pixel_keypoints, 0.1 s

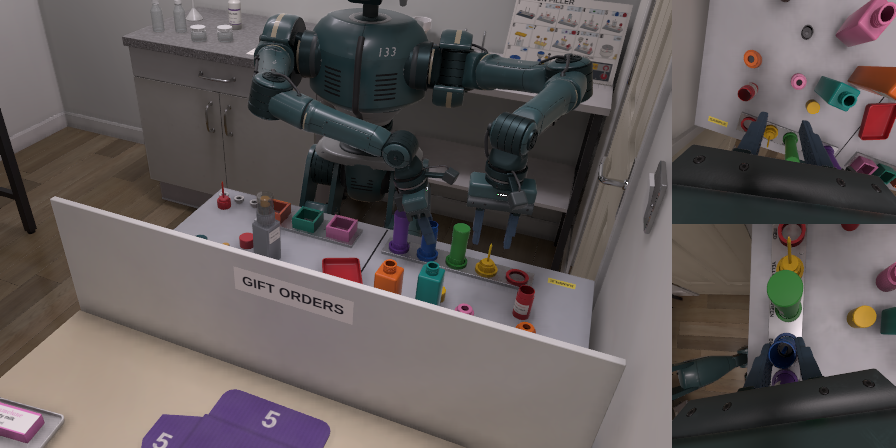R 203 20 1288, 36 81 47, -14 54 -83, 31. L 285 26 1093, -2 83 55, -97 -14 17, 45. Base. Camera 795, 3 -83 -56

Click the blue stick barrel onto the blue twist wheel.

R576450505592511502591527509 L666437499636518499672526499 B500500500
